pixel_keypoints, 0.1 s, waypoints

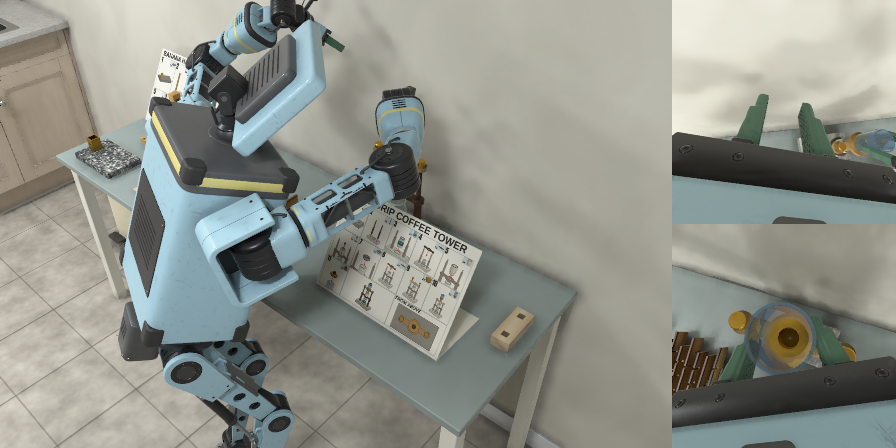R 182 -236 1737, 13 33 93, 98 12 -18, 57. L -1 -524 1795, 68 24 69, 51 51 -69, 36. Base. Camera 1207, -3 -79 -61

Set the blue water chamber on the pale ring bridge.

R561348502551377502574380503 L470203500504236500494228500 B500500500
